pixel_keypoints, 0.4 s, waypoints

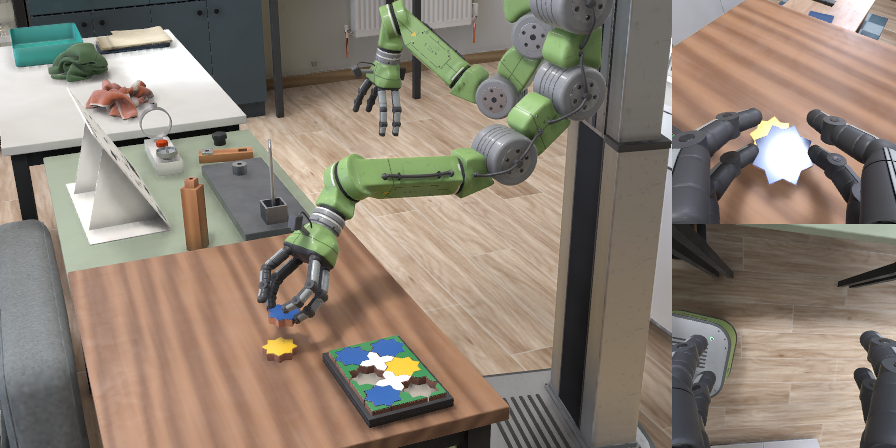R 98 -259 2339, -17 88 45, -41 -48 78, 126, tips 18 -74 147, 18 74 147, -18 74 147, -18 -74 147. L -92 136 1595, -47 84 -27, -77 -24 59, 37, tips 18 27 147, 18 -27 146, -18 -30 148, -18 30 148. Base. Camera 852, -3 -91 -41

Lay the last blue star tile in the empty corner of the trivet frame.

R548273500552360500526325500 L508542462468636451503646456t500500500i500500500m500508498r500491498 B500500500
